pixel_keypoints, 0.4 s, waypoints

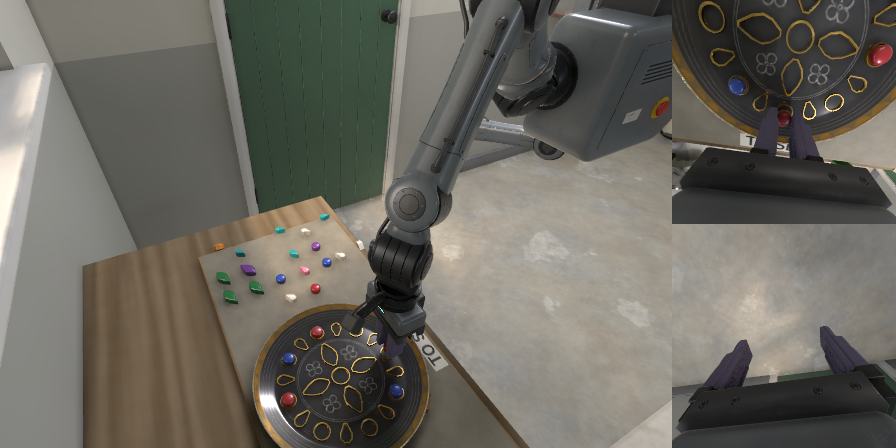R 424 -219 1574, 1 77 64, -88 30 -36, 94. L 92 205 667, 1 77 64, -46 -56 69, 20. Base. Camera 1410, -1 -77 -64

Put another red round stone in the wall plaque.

R608378500 L558618517546674510556694521 B500500500
